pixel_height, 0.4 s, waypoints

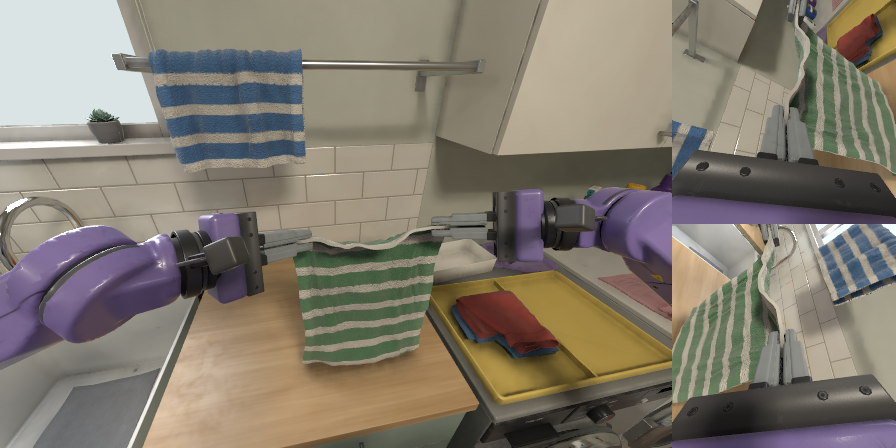R 164 193 328, -90 24 37, -7 -91 42, 7. L -52 194 289, 72 24 66, 8 91 -42, 6. Base. Head -10 30. Camera 597, 0 50 87, 100 0 0

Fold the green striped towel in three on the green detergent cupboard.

R439225404500500500501 L299239403500500500494 B500500500
